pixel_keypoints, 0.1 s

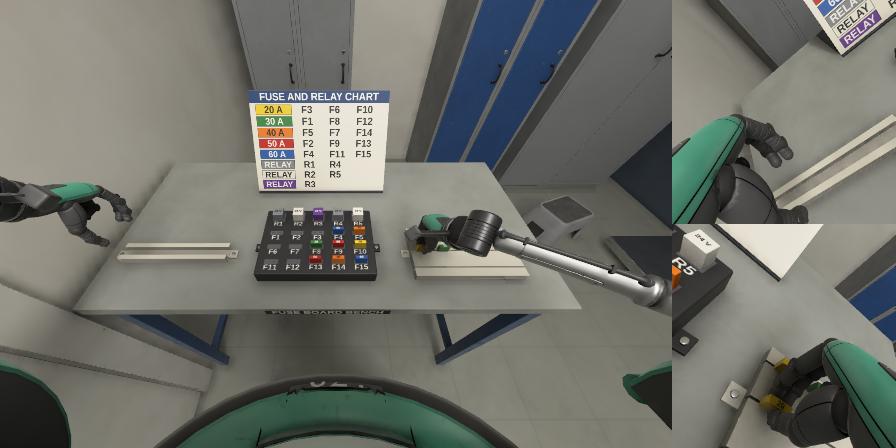R 229 58 618, 1 63 78, 1 -78 63, 6, tips 15 36 125, 24 57 126, 6 57 126, -10 40 66, -22 39 60. L -447 8 473, 0 64 77, -1 77 -64, 47, tips 15 -15 124, 24 -78 126, 7 -78 125, -10 -40 66, -22 -39 60. Base. Head 0 49. Camera 554, 0 -64 -77

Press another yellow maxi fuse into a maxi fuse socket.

R602482488588533494586524486t501508497i499498498m500497497r500500499l501500499 L224435500266527496288484504t500500500i500500500m500500500r500500499l500500500 B500500500
